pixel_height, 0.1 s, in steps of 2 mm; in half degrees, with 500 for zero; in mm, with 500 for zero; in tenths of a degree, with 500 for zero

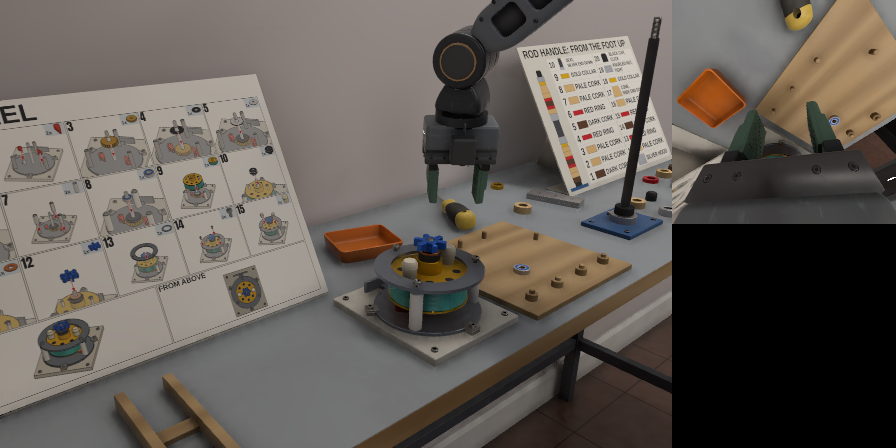R 167 270 818, 0 99 11, 100 0 -5, 53. Base. Camera 1119, 0 36 93, 100 1 0

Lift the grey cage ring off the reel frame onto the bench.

R447200428495512501500
